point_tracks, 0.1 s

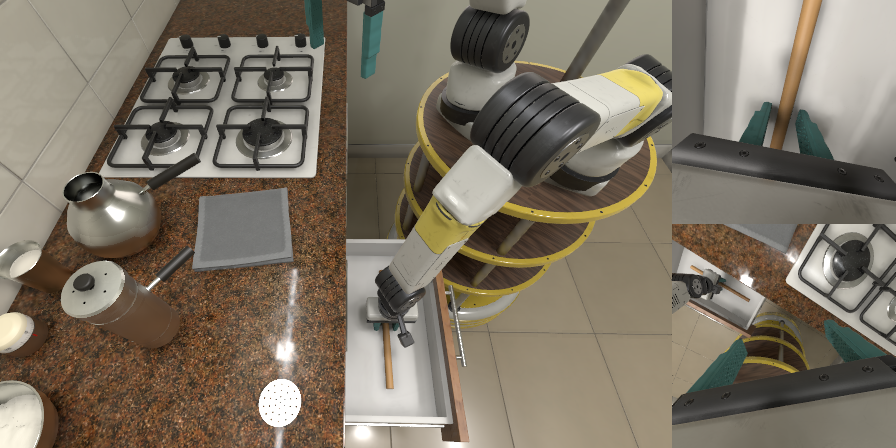R 9 -282 553, 2 53 84, -69 -60 40, 110. L 128 260 861, 2 54 84, -100 0 2, 36. Camera 881, -2 -54 -84
0: (339.7, -33.9, 0.452)
1: (369.3, 68.4, 0.528)
2: (314.2, 37.0, 0.579)
10: (390.2, 309.0, 0.760)
11: (373.7, 323.9, 0.862)
12: (395.6, 324.1, 0.861)

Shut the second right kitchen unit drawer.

0: (339.7, -33.8, 0.452)
1: (369.2, 68.5, 0.528)
2: (314.1, 37.1, 0.579)
10: (391.5, 307.0, 0.747)
11: (374.3, 322.2, 0.849)
12: (396.5, 322.6, 0.848)
